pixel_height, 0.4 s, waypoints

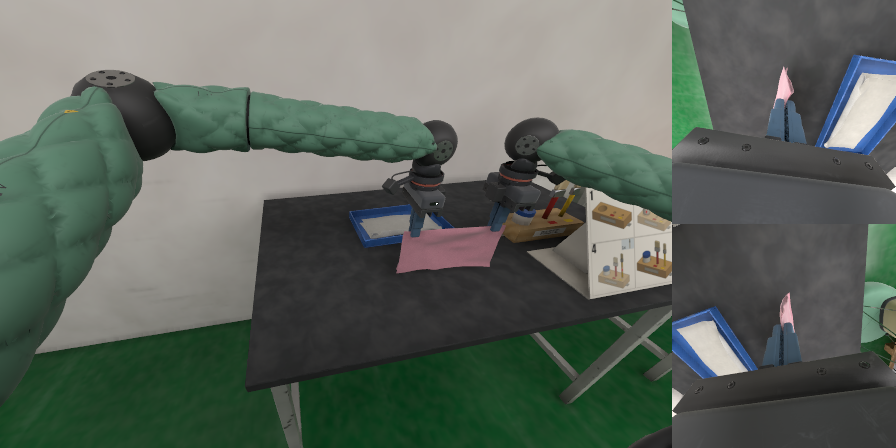R 396 346 521, 0 100 2, 12 2 -99, 2. L 189 345 497, 0 100 2, -12 -2 99, 2. Base. Camera 506, 0 55 84, 100 0 0

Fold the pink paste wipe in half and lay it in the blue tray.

R478191214509498502501 L402196215510498501502 B500500500
